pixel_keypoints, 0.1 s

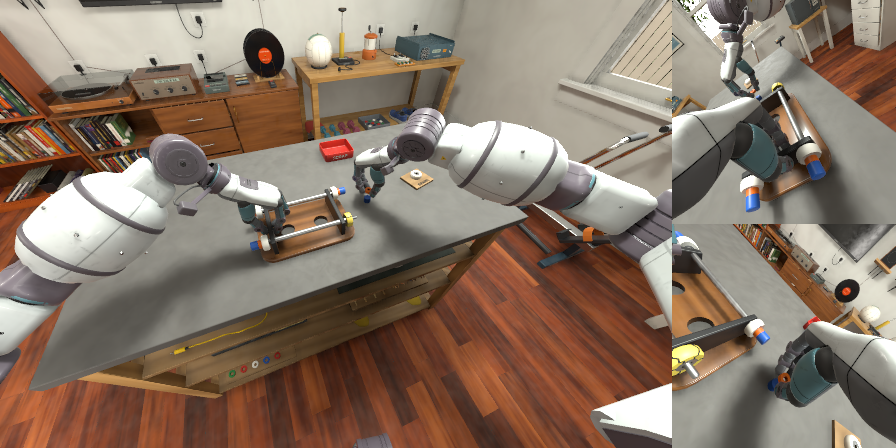R 102 -109 705, 5 61 79, -65 -58 49, 13, tips 21 40 153, 34 73 154, 9 74 154. L -174 9 594, 0 65 76, -94 27 -23, 7, tips 22 -43 153, 30 -70 155, 6 -71 154. Camera 518, 0 -65 -76

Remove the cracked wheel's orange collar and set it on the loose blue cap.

R533404515533453517528448508t499507499i499498500m500495498 L422453501430505502437502499t502485495i499512496m500504498
